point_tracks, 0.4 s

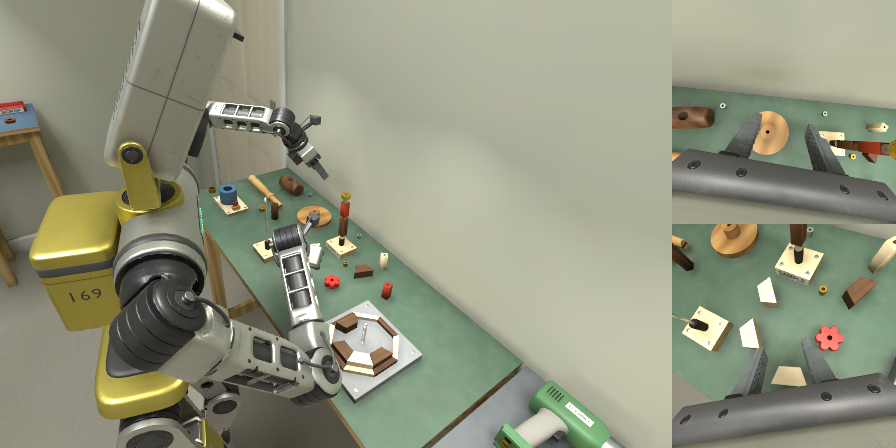R -80 104 1045, 10 34 94, 96 20 -18, 46. L -52 -166 1212, 45 52 73, 48 54 -69, 58. Base. Camera 780, 7 -81 -59
0: (296.2, 250.1, 0.933)
1: (293.2, 259.5, 1.051)
2: (316.8, 265.0, 1.039)
10: (298.2, 143.1, 1.125)
11: (324.1, 174.9, 1.185)
12: (312.7, 163.6, 1.239)
base: (0.000, 0.000, 0.000)

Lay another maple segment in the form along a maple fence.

0: (282.9, 245.2, 0.987)
1: (279.0, 254.9, 1.104)
2: (301.8, 259.1, 1.096)
10: (296.3, 155.9, 1.189)
11: (322.1, 184.7, 1.248)
12: (311.6, 173.5, 1.302)
